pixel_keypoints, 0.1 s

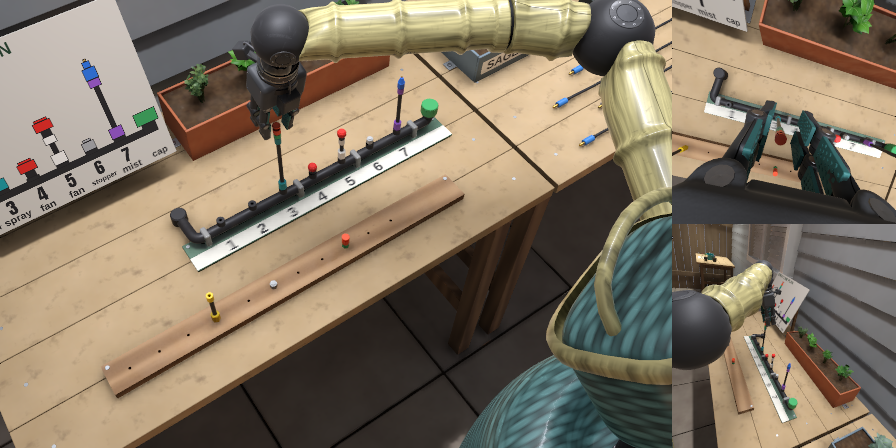R -110 -183 1252, -14 37 92, 83 -46 31, 32. Camera 1159, 0 -57 -82

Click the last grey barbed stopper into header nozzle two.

R439272481422341482447322483
